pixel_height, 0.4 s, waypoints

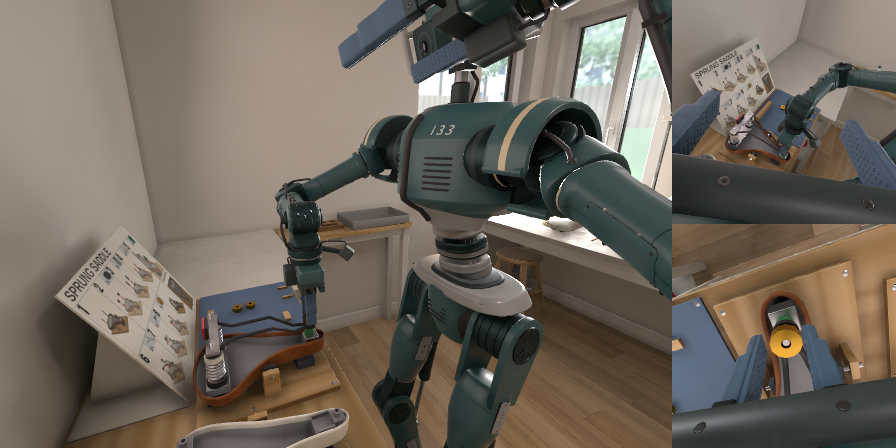R -65 364 587, 1 100 0, 30 -1 -95, 34. L 59 -69 357, -67 32 67, 71 3 70, 110. Base. Camera 480, -1 28 96, 100 2 0

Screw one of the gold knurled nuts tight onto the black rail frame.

R308313116500389501500 L391061549 B500500500
